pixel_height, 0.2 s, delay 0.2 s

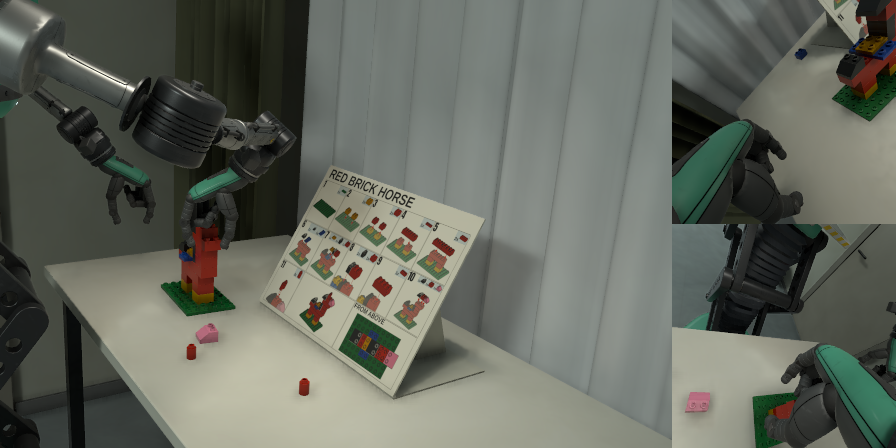R -203 386 1214, -1 100 0, -100 -1 6, 28, tips 15 17 124, 15 76 125, 6 44 74, -10 40 66, -22 39 59. L -409 430 1481, 0 100 0, -95 0 -31, 28, tips 15 -17 124, 15 -77 125, 7 -44 74, -10 -40 66, -21 -39 60. Camera 537, 2 27 96, 100 -6 0

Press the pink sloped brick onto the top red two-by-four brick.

R207265116500556500500t500500500i501500500m500499499r500500500l500500500 L131217107500500500499t500500500i500499500m500500500r500500500l499499500
